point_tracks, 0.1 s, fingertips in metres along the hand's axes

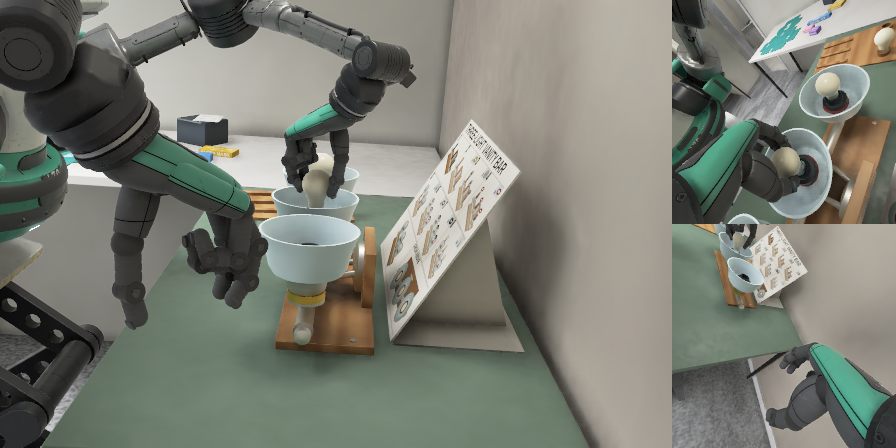R -114 55 548, -5 96 29, 75 -15 64, 62, tips 14 8 124, 23 85 125, 6 85 126, -10 40 66, -22 39 60. L -29 -58 1097, -7 95 30, 82 22 -53, 36, tips 16 -20 125, 24 -71 125, 7 -71 125, -10 -43 56, -22 -42 51. Base. Camera 457, 6 -95 -30
0: (182.2, 138.1, 0.513)
1: (133.0, 308.5, 0.522)
2: (229.3, 284.8, 0.574)
3 thumb: (0.014, 0.008, 0.124)
4 index: (0.023, 0.085, 0.125)
5 middle: (0.006, 0.085, 0.126)
6 ring: (-0.010, 0.040, 0.066)
7 little: (-0.022, 0.039, 0.060)
10: (320.5, 104.7, 1.062)
11: (330.7, 188.2, 1.083)
12: (301.0, 180.9, 1.112)
13 thumb: (0.016, -0.020, 0.125)
14 index: (0.024, -0.071, 0.125)
15 middle: (0.007, -0.071, 0.125)
16 ring: (-0.010, -0.043, 0.056)
17 little: (-0.022, -0.042, 0.051)
base: (0.000, 0.000, 0.000)

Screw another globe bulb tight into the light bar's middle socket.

0: (182.4, 138.8, 0.513)
1: (133.0, 309.1, 0.522)
2: (229.5, 285.3, 0.575)
3 thumb: (0.015, 0.008, 0.124)
6 ring: (-0.010, 0.041, 0.065)
7 little: (-0.021, 0.039, 0.060)
10: (320.7, 104.1, 1.061)
11: (332.5, 187.7, 1.083)
12: (299.7, 180.3, 1.112)
13 thumb: (0.016, -0.019, 0.124)
14 index: (0.024, -0.072, 0.125)
15 middle: (0.007, -0.073, 0.125)
16 ring: (-0.010, -0.043, 0.055)
17 little: (-0.022, -0.041, 0.051)
